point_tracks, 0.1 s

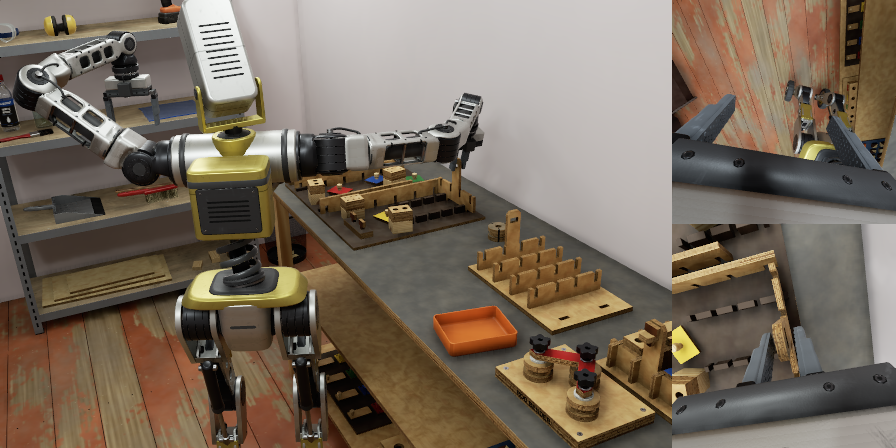R 368 -177 2124, -6 77 64, 92 -21 33, 25. L -546 -279 1910, 6 91 41, 100 -4 -4, 110. Base. Camera 1713, -6 -91 -41
0: (463.7, 130.6, 2.047)
1: (450.2, 165.7, 2.117)
2: (463.0, 163.0, 2.132)
10: (126.1, 76.3, 1.861)
11: (157.6, 119.1, 1.907)
12: (110.3, 121.5, 1.912)
base: (0.000, 0.000, 0.000)

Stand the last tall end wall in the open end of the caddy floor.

0: (463.6, 135.3, 2.053)
1: (450.2, 170.1, 2.122)
2: (462.9, 167.4, 2.137)
10: (126.1, 76.3, 1.861)
11: (157.5, 119.1, 1.907)
12: (110.2, 121.5, 1.912)
